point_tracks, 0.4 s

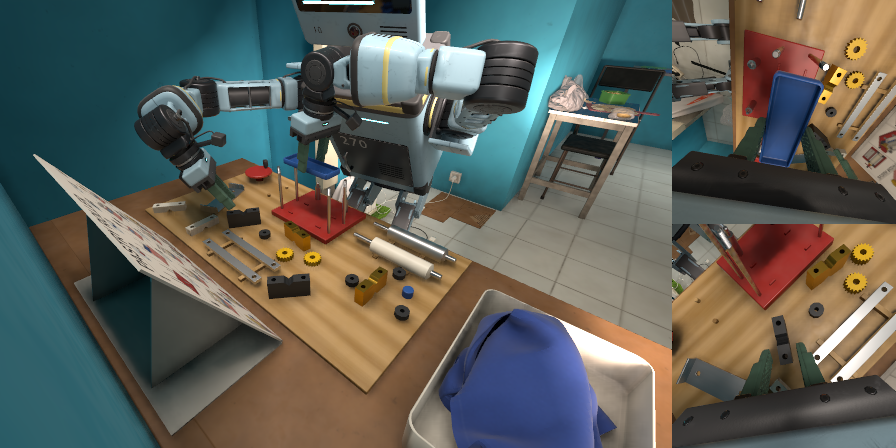R -259 -59 770, 46 65 60, 27 54 -80, 34. L -57 -144 745, -17 74 66, -66 41 -63, 49. Base. Camera 470, 2 -83 -55
0: (191.8, 160.4, 0.698)
1: (228.1, 193.4, 0.792)
2: (228.1, 204.1, 0.748)
10: (317.2, 112.3, 0.666)
11: (299.7, 166.1, 0.723)
12: (320.7, 157.5, 0.766)
base: (0.000, 0.000, 0.000)

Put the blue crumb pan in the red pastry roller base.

0: (191.7, 160.4, 0.698)
1: (228.0, 193.5, 0.791)
2: (228.0, 204.2, 0.748)
10: (317.6, 153.2, 0.718)
11: (302.1, 199.7, 0.777)
12: (319.9, 190.8, 0.817)
